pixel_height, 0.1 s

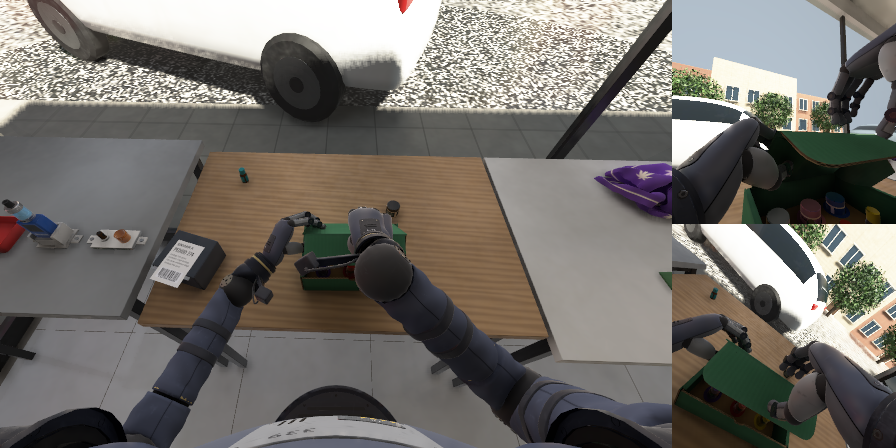R 42 501 315, -1 97 25, -2 -25 97, 48, tips 15 16 125, 21 79 125, 4 78 125, -13 80 121, -28 81 109. L -38 565 382, 85 36 39, 1 72 -69, 4, tips 15 -39 122, 21 -58 124, 4 -59 124, -13 -57 122, -28 -58 109. Base. Head 0 54. Camera 706, 0 81 58, 100 0 0

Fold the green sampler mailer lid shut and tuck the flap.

R354242195503501500501t500500500i500500500m500500500r500500500 L319231140500500500496t503481493i500511496m500504499r501503499l500501500 B500500500 E500499
